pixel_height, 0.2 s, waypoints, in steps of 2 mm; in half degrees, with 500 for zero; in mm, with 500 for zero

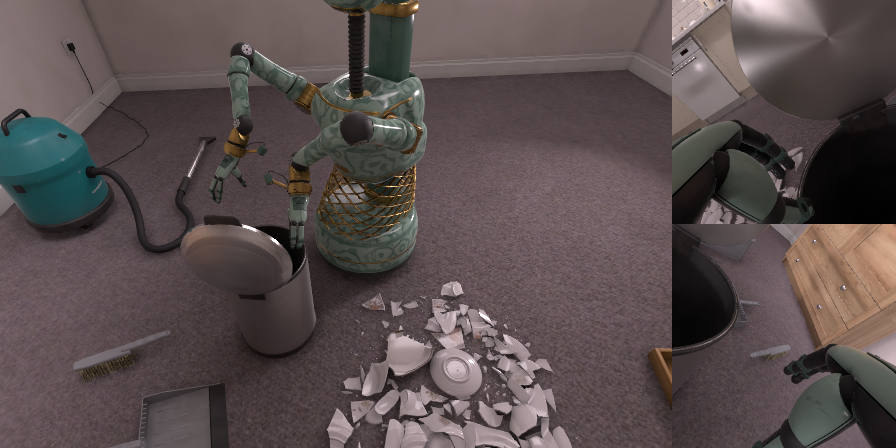R -340 673 887, 0 100 0, -69 0 -72, 81, tips 13 -10 103, 18 89 104, 3 90 105. L -136 679 685, -20 96 -19, -25 14 96, 31, tips 13 -17 105, 18 -61 106, 3 -61 106. Camera 1089, -2 68 74, 100 3 0

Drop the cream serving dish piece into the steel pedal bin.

R230191208500500500500 L327255186507473511492t500496499i500504499m500503499
